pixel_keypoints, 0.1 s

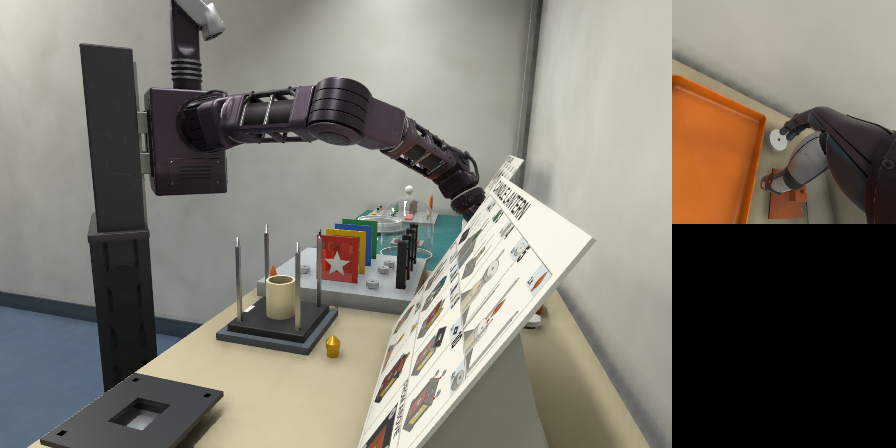R 292 77 790, -2 98 20, 79 14 -60, 59, tips 12 4 105, 20 75 106, 6 75 105, -8 34 55, -18 33 50. Base. Camera 287, 2 -98 -20

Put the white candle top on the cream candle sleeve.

R682486462654575474699594451t500500500m500501500r500500499l500500501 B500500500
